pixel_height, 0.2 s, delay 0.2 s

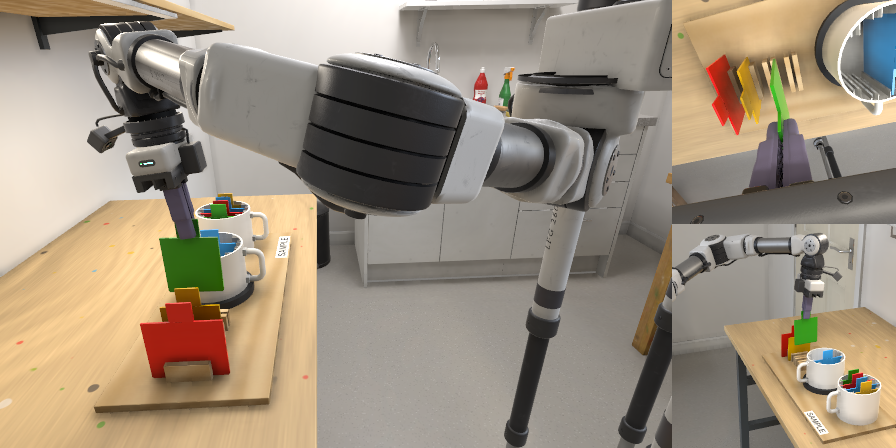R -210 215 506, 12 99 1, -5 0 100, 2. Base. Camera 412, -1 39 92, 100 2 0

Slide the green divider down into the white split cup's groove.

R190179245500499506498 B500500500
